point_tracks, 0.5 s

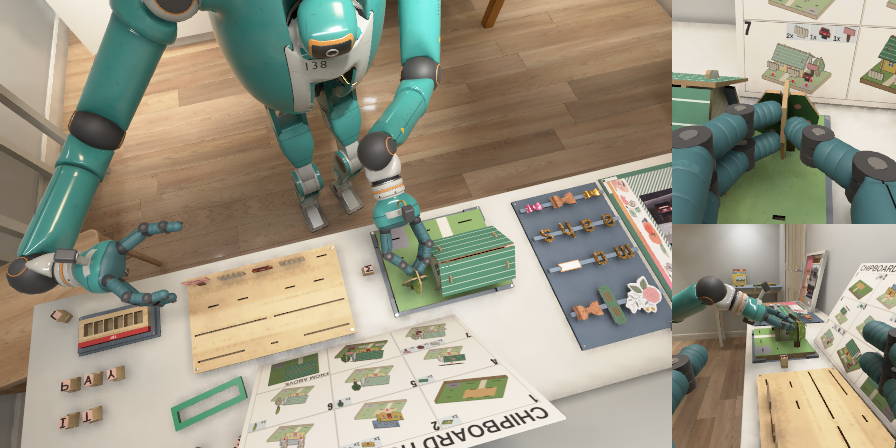R -280 61 543, 99 -10 -6, 7 91 -40, 104, tips 0 -61 146, 12 60 147, -12 60 147. L 151 84 641, 32 94 14, -94 33 -4, 0, tips 0 9 146, 12 -9 147, -12 -9 147. Base. Camera 1524, -3 -36 -93
0: (98.9, 266.0, 0.550)
1: (172.3, 225.4, 0.568)
2: (161.7, 296.8, 0.518)
3: (0.000, -0.061, 0.146)
4: (0.012, 0.060, 0.147)
5: (-0.012, 0.060, 0.147)
10: (393.6, 207.9, 0.625)
11: (406.7, 267.1, 0.641)
12: (416.3, 263.6, 0.642)
13: (0.000, 0.009, 0.146)
14: (0.012, -0.009, 0.147)
15: (-0.012, -0.009, 0.147)
base: (0.000, 0.000, 0.000)

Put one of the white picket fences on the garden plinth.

0: (98.8, 266.1, 0.549)
1: (172.3, 225.5, 0.567)
2: (161.7, 297.0, 0.517)
10: (393.8, 208.3, 0.625)
11: (404.3, 268.3, 0.641)
12: (419.1, 263.0, 0.643)
13: (0.000, 0.015, 0.145)
14: (0.012, -0.014, 0.146)
15: (-0.012, -0.014, 0.146)
